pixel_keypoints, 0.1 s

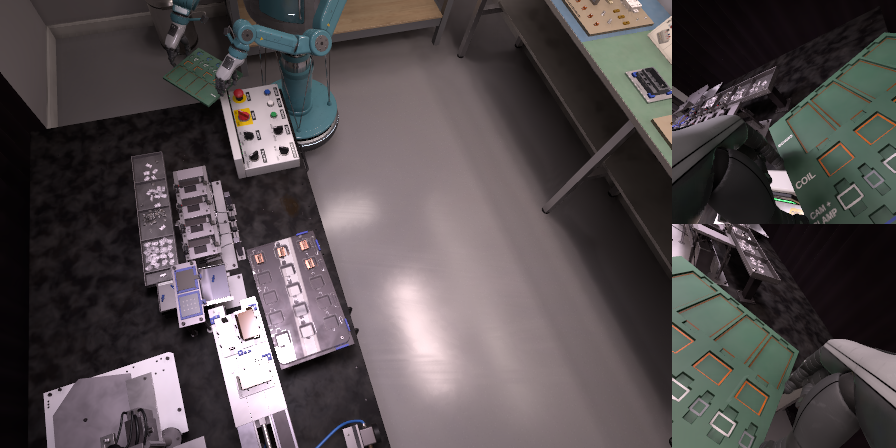R -590 -630 1702, 0 47 88, -60 71 -38, 36, tips 9 12 124, 13 83 125, 6 43 73. L -404 -509 1654, -11 40 91, 55 -74 39, 34, tips 10 -14 124, 13 -82 125, 6 -44 73. Base. Camera 1634, 6 -44 -89

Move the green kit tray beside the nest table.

R338214498355247499342262496t506499501i502500500m500500500 L388258499396286501385301498t505502501i502499500m500500500 B502532490
